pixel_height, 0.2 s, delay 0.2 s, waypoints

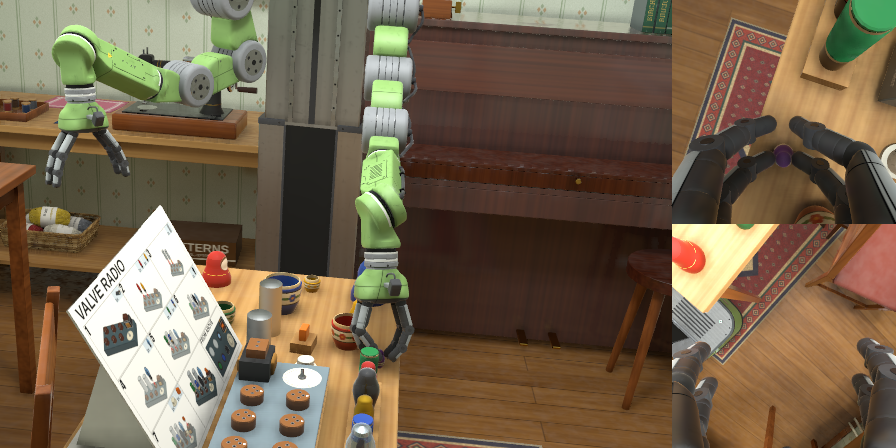R -476 533 1655, 8 99 -9, -77 0 -64, 126, tips 18 -74 147, 18 74 147, -18 74 147, -18 -74 147. L 126 721 1318, 7 94 -32, -98 0 -21, 10, tips 18 12 147, 18 -15 147, -18 -15 147, -18 15 147. Base. Camera 759, 2 35 94, 100 -6 0

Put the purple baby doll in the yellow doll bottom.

R087174226500500500500r500500500 L380352036501502500490t500493500i500509500m500501500r500499500 B500500500
